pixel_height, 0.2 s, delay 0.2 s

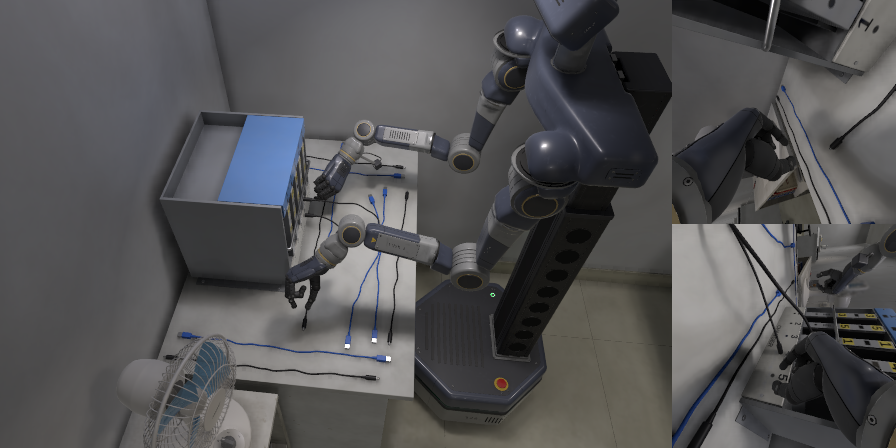R -77 1164 1093, -73 68 2, -7 -5 -100, 9, tips 14 29 125, 15 64 125, 6 44 74, -10 40 66, -22 39 60. L -108 1119 671, -8 81 -57, 99 2 -11, 9, tips 15 -30 124, 15 -64 126, 7 -44 74, -10 -40 66, -21 -39 60. Base. Camera 1234, -1 77 64, 100 2 0

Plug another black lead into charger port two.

R317193071500500500501t500500500i499500500m500500500r500500499l500500500 L302310060476502503501i500500500m500500500r500500500l500500500 B500500500
